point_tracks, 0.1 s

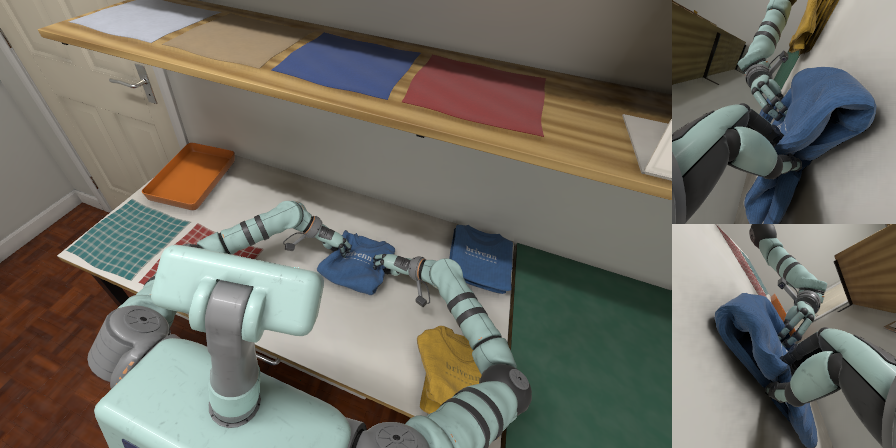R 128 130 1006, -37 27 89, -80 -59 -15, 9, tips 12 27 105, 18 49 106, 4 48 105. L 21 89 1032, 38 56 74, -86 -7 50, 1, tips 12 -29 105, 18 -43 106, 3 -43 106. Base. Camera 1641, 5 -67 -74
0: (400.6, 259.9, 0.900)
1: (382.4, 270.0, 1.008)
2: (374.8, 264.4, 1.004)
3: (0.012, 0.027, 0.105)
4: (0.018, 0.049, 0.106)
5: (0.004, 0.048, 0.105)
10: (325.9, 230.8, 0.944)
11: (338.8, 252.0, 1.037)
12: (344.9, 252.7, 1.027)
13: (0.012, -0.029, 0.105)
14: (0.018, -0.043, 0.106)
15: (0.003, -0.043, 0.106)
base: (0.000, 0.000, 0.000)

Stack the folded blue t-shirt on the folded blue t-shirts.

0: (400.0, 259.4, 0.900)
1: (380.6, 268.6, 1.008)
2: (375.3, 264.8, 1.005)
3: (0.013, 0.032, 0.105)
4: (0.018, 0.042, 0.105)
5: (0.004, 0.043, 0.105)
10: (325.9, 230.9, 0.944)
11: (339.0, 252.1, 1.037)
12: (344.8, 252.8, 1.027)
13: (0.019, -0.071, 0.080)
14: (0.014, -0.014, 0.088)
15: (0.005, -0.027, 0.096)
